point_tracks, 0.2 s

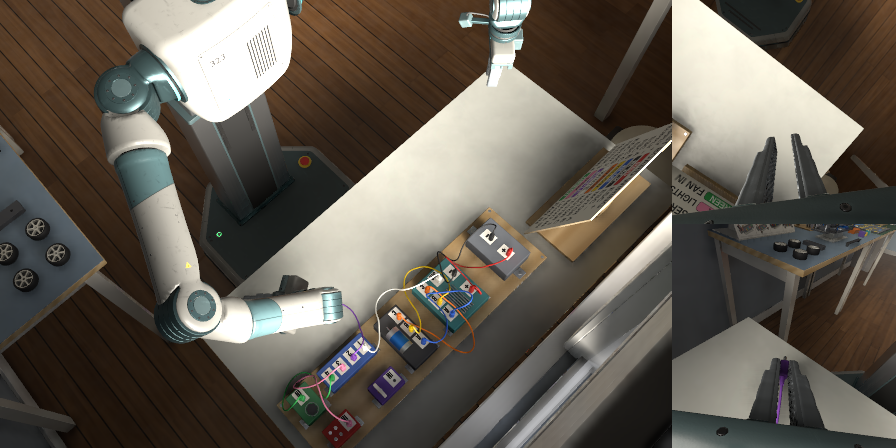R -213 195 1635, -74 7 67, 24 -90 36, 12. L 377 -356 1616, 7 39 92, 4 -92 38, 21. Base. Camera 1589, -7 -38 -92
0: (281.6, 303.4, 1.555)
1: (245.8, 308.9, 1.629)
2: (249.5, 296.6, 1.640)
10: (498.7, 44.2, 1.506)
11: (490.6, 68.6, 1.624)
12: (491.5, 82.8, 1.608)
base: (0.000, 0.000, 0.000)

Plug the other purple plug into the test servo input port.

0: (281.7, 301.3, 1.502)
1: (250.0, 305.0, 1.588)
2: (252.7, 297.1, 1.595)
10: (498.6, 44.1, 1.505)
11: (490.6, 68.5, 1.624)
12: (491.4, 82.7, 1.608)
